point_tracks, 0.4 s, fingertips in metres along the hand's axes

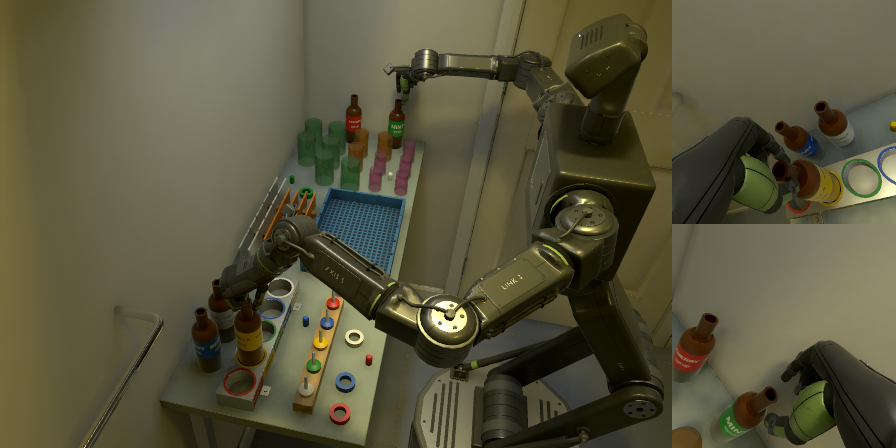R 209 -412 1797, -5 62 78, -19 -78 60, 27, tips 15 18 124, 15 76 125, 6 44 75, -10 40 66, -22 39 60. L -176 158 1096, -1 77 64, 100 2 -1, 9, tips 15 -30 124, 16 -62 125, 7 -45 62, -10 -43 56, -22 -41 51. Base. Camera 1021, 2 -77 -64
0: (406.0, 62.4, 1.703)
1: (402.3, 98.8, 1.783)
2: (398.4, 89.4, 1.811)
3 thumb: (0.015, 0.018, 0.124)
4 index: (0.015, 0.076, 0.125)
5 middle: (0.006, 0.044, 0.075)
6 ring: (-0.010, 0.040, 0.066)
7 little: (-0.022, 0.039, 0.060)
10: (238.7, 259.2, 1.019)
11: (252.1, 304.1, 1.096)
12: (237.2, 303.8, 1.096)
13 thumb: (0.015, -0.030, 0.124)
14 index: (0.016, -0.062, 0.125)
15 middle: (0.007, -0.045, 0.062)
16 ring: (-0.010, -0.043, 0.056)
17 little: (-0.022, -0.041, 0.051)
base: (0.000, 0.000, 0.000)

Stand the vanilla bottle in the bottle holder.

0: (406.1, 62.4, 1.703)
1: (402.3, 98.8, 1.783)
2: (398.5, 89.4, 1.811)
3 thumb: (0.015, 0.018, 0.125)
5 middle: (0.007, 0.044, 0.075)
7 little: (-0.021, 0.040, 0.060)
10: (239.1, 260.7, 1.021)
11: (250.1, 305.4, 1.098)
12: (239.8, 305.1, 1.098)
13 thumb: (0.017, -0.046, 0.119)
14 index: (0.018, -0.046, 0.119)
16 ring: (-0.010, -0.043, 0.055)
17 little: (-0.021, -0.041, 0.051)
